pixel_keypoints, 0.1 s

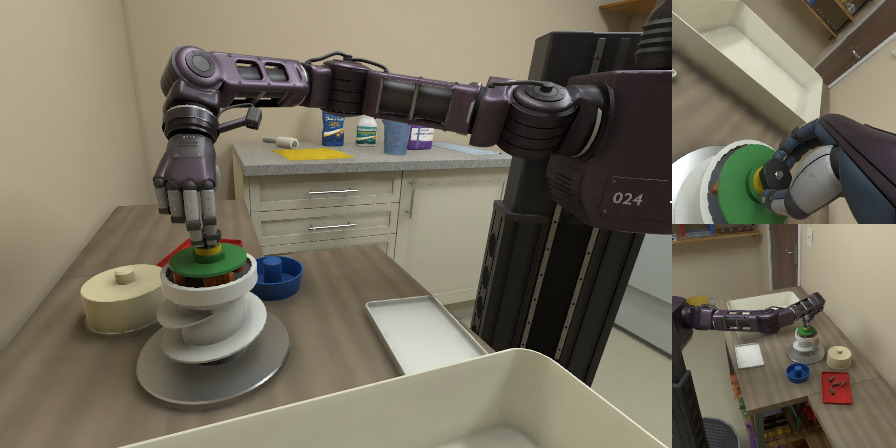R -159 11 428, -3 94 34, 23 34 -91, 27, tips 12 18 104, 20 58 105, 6 58 106, -8 34 55, -18 33 50. Base. Camera 1139, 4 -94 -34

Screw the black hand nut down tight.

R360360501373504485367518517t503524493i499489497m499490496r500500497l501500498 B500500500
